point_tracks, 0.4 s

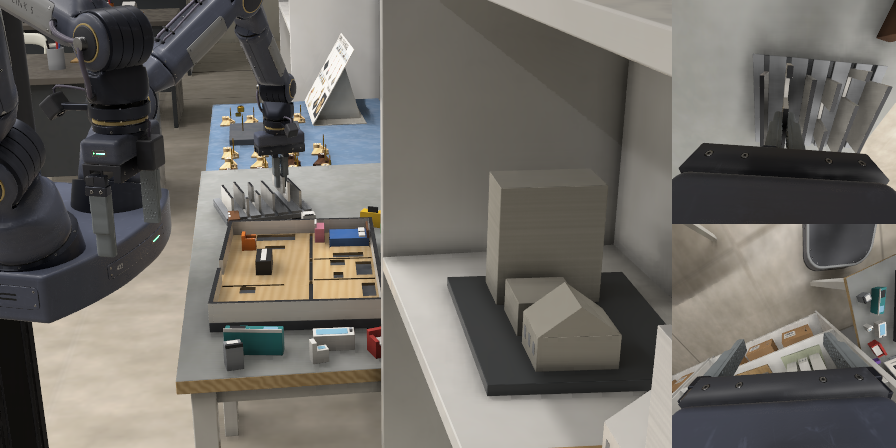R -243 5 1121, 2 94 33, 25 -32 91, 110. L -130 -100 2230, 1 94 33, -95 12 -28, 5. Base. Camera 709, -2 -94 -33
0: (120.4, 128.6, 1.082)
1: (103.9, 246.5, 1.062)
2: (152.8, 210.5, 1.181)
10: (278.0, 130.9, 2.190)
11: (274.6, 181.1, 2.227)
12: (284.9, 180.0, 2.234)
base: (0.000, 0.000, 0.000)

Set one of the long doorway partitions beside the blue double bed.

0: (120.2, 128.7, 1.082)
1: (103.8, 246.6, 1.062)
2: (152.7, 210.5, 1.181)
10: (280.6, 114.1, 2.130)
11: (278.1, 165.8, 2.168)
12: (286.7, 165.0, 2.173)
